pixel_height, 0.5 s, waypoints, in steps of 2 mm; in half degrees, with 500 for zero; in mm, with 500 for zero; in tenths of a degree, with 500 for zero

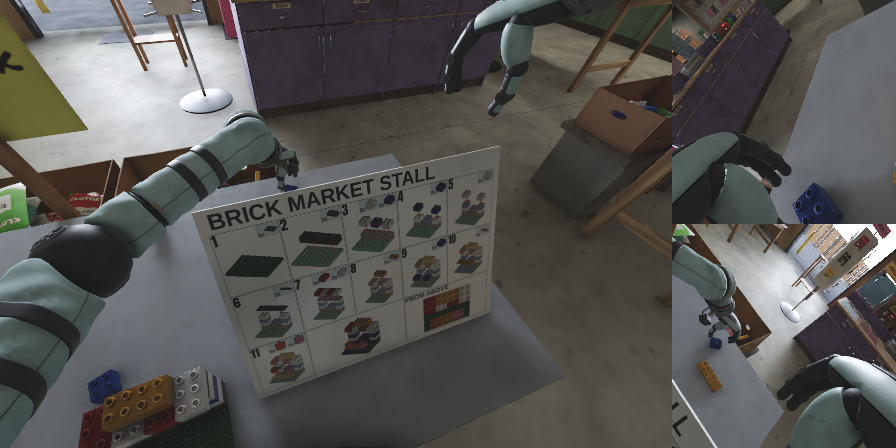R 168 149 331, 0 100 0, -49 0 87, 52, tips 13 7 104, 18 71 105, 3 71 105. L -110 445 508, -1 100 0, -28 -1 -96, 51, tips 13 -8 104, 18 -71 105, 3 -71 105. Base. Camera 1271, 1 77 64, 100 -2 0

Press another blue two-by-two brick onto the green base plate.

R472094561500500500501t500501500i500500500m500500500 L288184406500500500490t500494500i500505500m500505500 B500500500
